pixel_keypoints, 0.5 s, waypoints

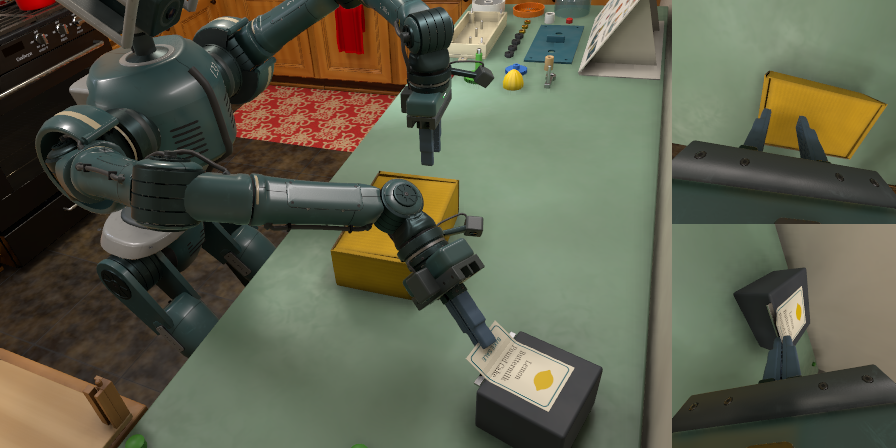R 188 147 727, 51 82 -26, 34 -47 -82, 0. L 164 -125 978, 12 79 60, -38 59 -71, 36. Base. Camera 675, -12 -79 -61

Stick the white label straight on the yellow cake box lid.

R589507466636631467645623466 L592294500 B500500500
